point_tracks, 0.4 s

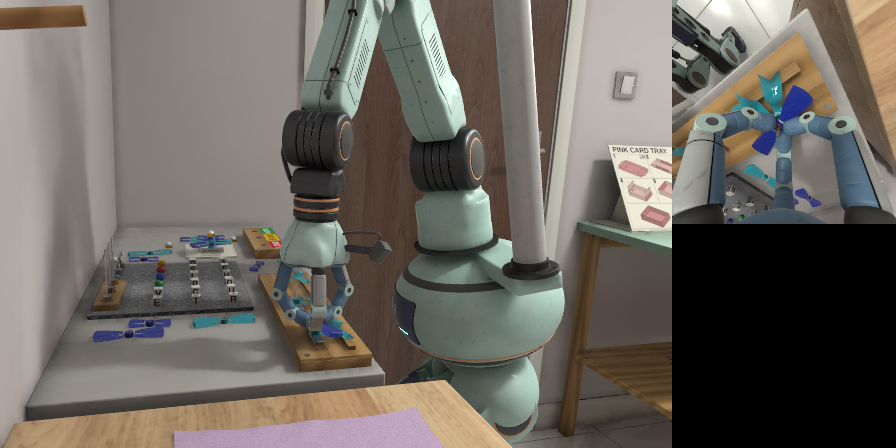R -33 139 740, -4 98 18, -75 9 -65, 7, tips 0 -19 133, 7 4 133, -7 4 133. Base. Camera 314, 4 -98 -19
0: (313.9, 239.0, 0.718)
1: (318.3, 323.3, 0.749)
2: (302.8, 327.4, 0.732)
3: (0.000, -0.019, 0.133)
4: (0.007, 0.004, 0.133)
5: (-0.007, 0.004, 0.133)
base: (0.000, 0.000, 0.000)

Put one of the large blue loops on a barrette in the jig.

0: (313.9, 241.2, 0.719)
1: (316.2, 325.8, 0.748)
2: (304.7, 328.9, 0.735)
3: (0.000, -0.017, 0.132)
4: (0.005, 0.003, 0.132)
5: (-0.005, 0.002, 0.132)
